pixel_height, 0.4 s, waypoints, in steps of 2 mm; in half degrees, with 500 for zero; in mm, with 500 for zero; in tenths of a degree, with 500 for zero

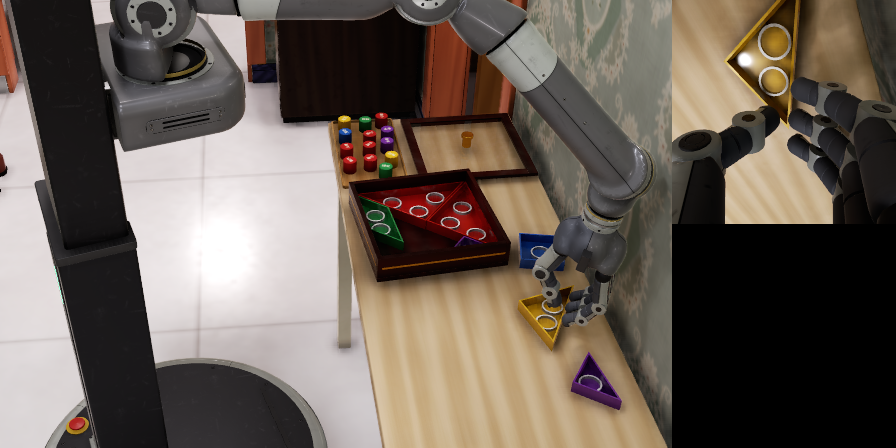R 385 1051 1184, -15 99 7, 90 16 -39, 7, tips 0 -16 175, 30 14 178, 0 14 178, -30 15 178. Base. Camera 1814, 0 60 80, 100 0 0

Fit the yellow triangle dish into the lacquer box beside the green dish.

R560321357500500500501t500500500i500500500m500500500r500500500
